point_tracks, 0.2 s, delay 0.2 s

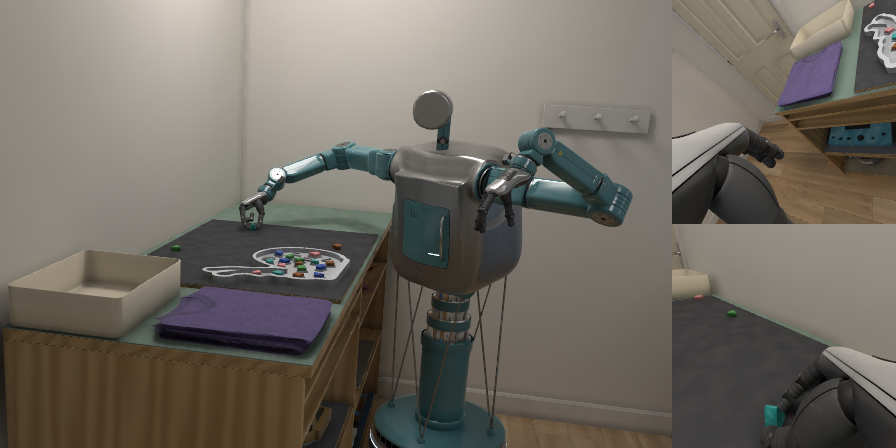R -288 8 2416, 13 90 -42, -97 2 -25, 8, tips 15 30 124, 15 63 125, 7 44 68. L 382 1 1674, -5 98 21, 79 -9 61, 96, tips 15 12 123, 21 -106 124, 4 -106 125. Base. Camera 1406, 5 -98 -21
0: (248.9, 194.7, 2.466)
1: (255.7, 225.3, 2.420)
2: (247.5, 225.5, 2.413)
3: (0.015, 0.030, 0.124)
4: (0.015, 0.063, 0.125)
5: (0.007, 0.044, 0.068)
10: (499.7, 173.6, 1.649)
11: (509.8, 221.2, 1.710)
12: (478.6, 225.4, 1.638)
13: (0.015, 0.012, 0.123)
14: (0.021, -0.106, 0.124)
15: (0.004, -0.106, 0.125)
base: (0.000, 0.000, 0.000)

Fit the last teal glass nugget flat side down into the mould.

0: (247.9, 199.8, 2.488)
1: (254.0, 226.6, 2.421)
2: (248.2, 226.6, 2.415)
3: (0.016, 0.034, 0.123)
4: (0.016, 0.060, 0.124)
10: (499.7, 173.5, 1.649)
11: (509.8, 221.1, 1.709)
12: (478.6, 225.3, 1.638)
